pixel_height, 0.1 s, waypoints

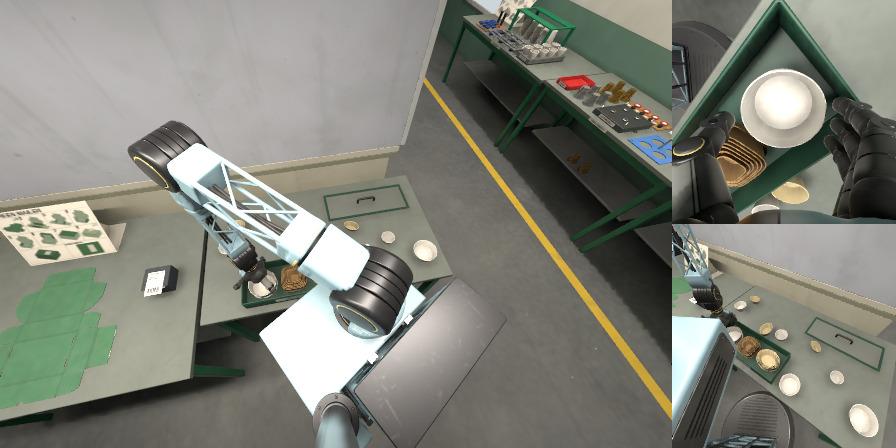R -351 1103 387, -2 100 1, -80 -2 60, 133, tips 0 -80 176, 30 72 178, 0 76 178, -30 73 178. Base. Camera 1184, 0 85 53, 100 0 0

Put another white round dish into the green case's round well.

R260278098499500499503t500499500i500506500m500503500r500506501
